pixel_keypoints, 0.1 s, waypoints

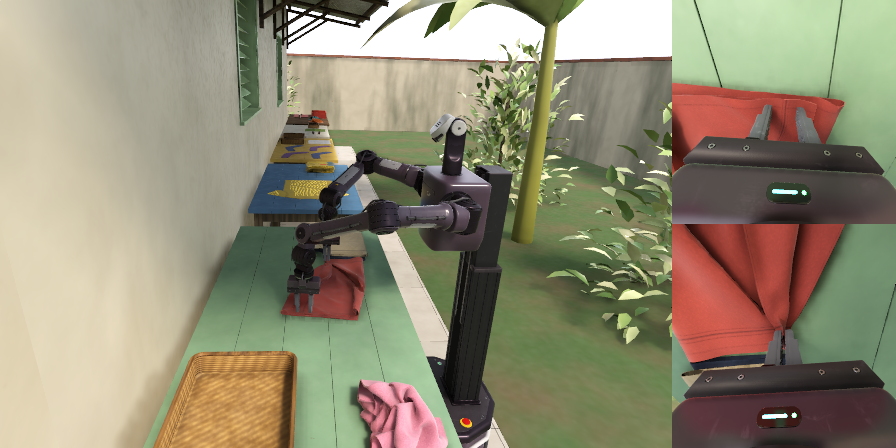R -41 150 1866, -3 94 35, -100 -3 0, 4. L -114 301 1493, -2 94 35, -100 -5 7, 34. Base. Camera 1625, 3 -94 -35

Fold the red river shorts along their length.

R490511500491549500489549500 L467581502460625501475627501 B501500500
